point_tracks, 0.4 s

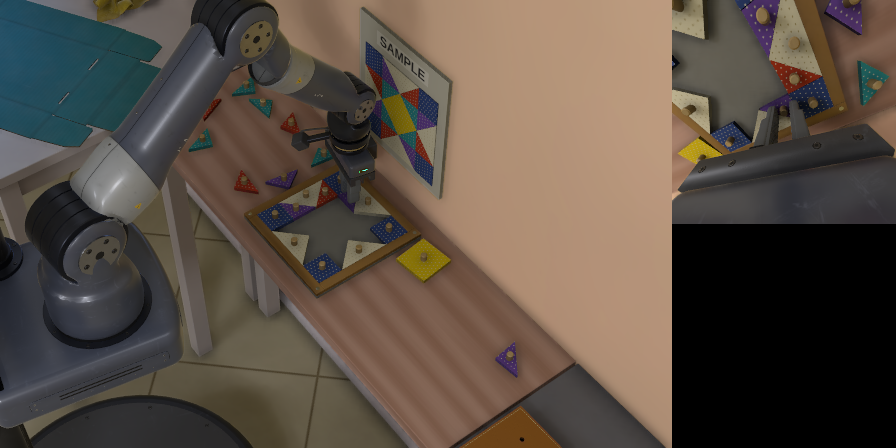R 25 -59 1993, 2 65 76, -40 -69 60, 18. Base. Camera 1496, -1 -65 -76
0: (348.6, 142.2, 1.902)
1: (353.5, 197.0, 1.981)
2: (344.7, 182.5, 2.004)
base: (0.000, 0.000, 0.000)

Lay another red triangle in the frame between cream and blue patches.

0: (348.8, 139.0, 1.896)
1: (354.4, 195.4, 1.974)
2: (344.1, 178.4, 2.000)
